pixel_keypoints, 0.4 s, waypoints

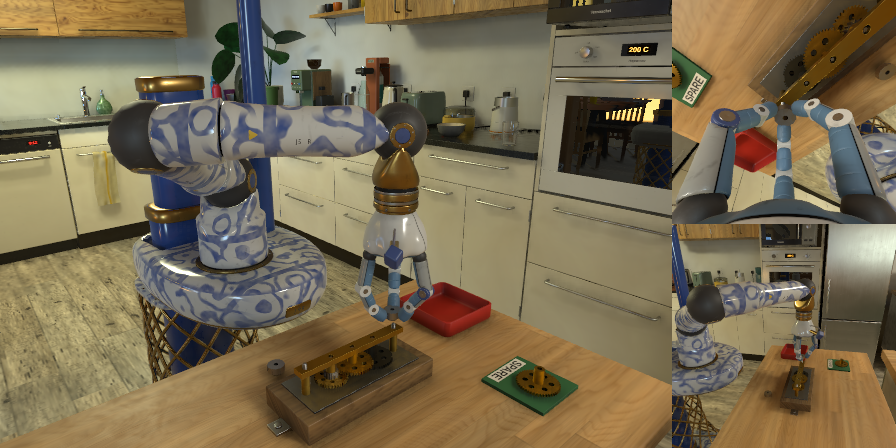R 82 121 709, 1 95 31, -79 -18 58, 20, tips 0 -17 146, 16 9 147, -16 9 147. Base. Camera 1288, -2 -95 -31

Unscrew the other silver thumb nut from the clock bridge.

R547498516549620517542609514t500503499i490496495m506499497 B500500500
